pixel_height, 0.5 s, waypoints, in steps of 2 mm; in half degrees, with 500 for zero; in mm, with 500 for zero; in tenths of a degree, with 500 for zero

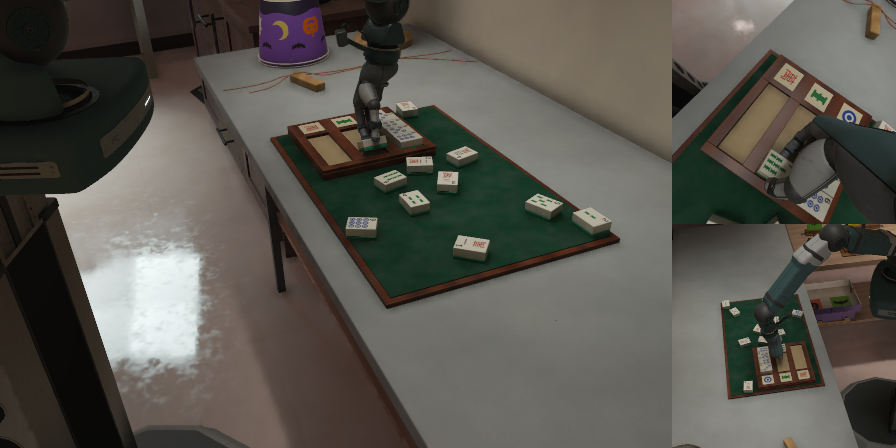R 36 494 1073, 4 75 -66, -26 64 72, 18, tips 15 23 124, 16 68 125, 7 45 65. Base. Camera 1412, -3 53 85, 100 6 0

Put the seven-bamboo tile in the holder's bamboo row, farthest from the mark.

R370138459500500500505t500496500i500504500m500499500 B500500500
